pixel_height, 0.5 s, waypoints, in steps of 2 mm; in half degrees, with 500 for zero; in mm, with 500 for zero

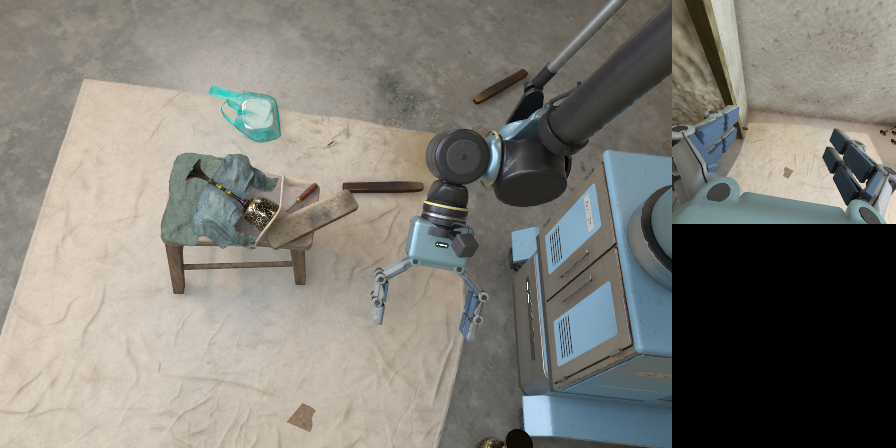R 191 770 241, -12 59 -80, -99 0 15, 120. Camera 1436, 7 88 47, 100 -8 0

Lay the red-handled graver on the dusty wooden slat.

R374267299516517493460
